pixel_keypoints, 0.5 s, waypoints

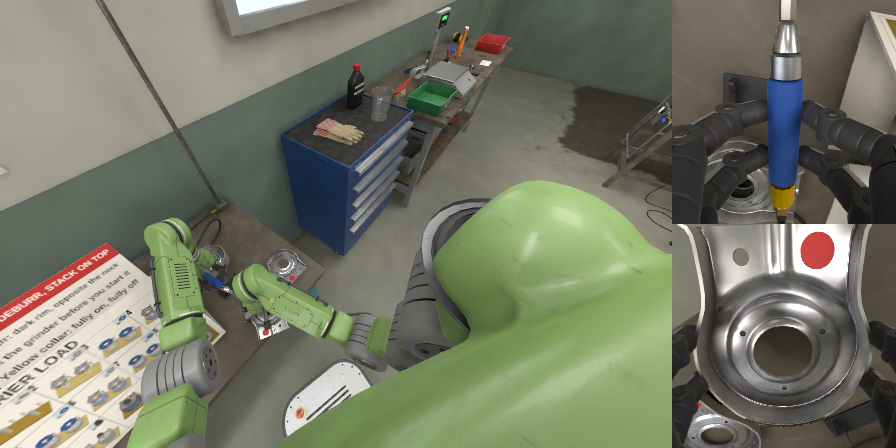R -231 280 771, -12 54 83, -92 26 -30, 110, tips 19 -63 147, 18 62 147, -18 62 147, -18 -63 147. L -403 184 756, 0 61 79, -50 69 -53, 16, tips 19 16 146, 18 -16 146, -18 -16 146, -18 16 146. Base. Camera 850, 0 -60 -80

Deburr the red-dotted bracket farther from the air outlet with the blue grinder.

R424619468436605489416654459t500519502i500469502m500468501r500533501 L359556499375586504379578494t500471484i500542473m500543471r500458472 B500500500
